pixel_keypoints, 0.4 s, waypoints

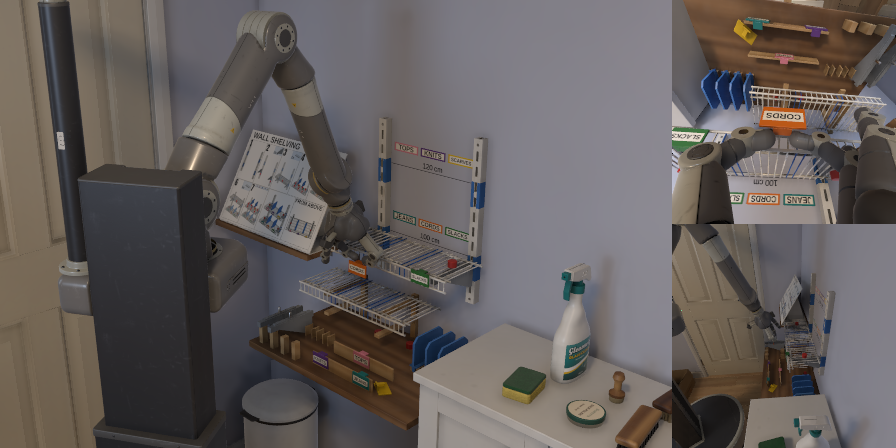R 63 94 2153, 28 75 60, -74 -24 63, 16, tips 0 -23 158, 30 100 175, 0 17 160, -30 98 175. Base. Camera 1131, 0 -94 -34

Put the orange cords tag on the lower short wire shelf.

R531474501547529503540525499t500505498i500500500m500494498r500499500 B500500500
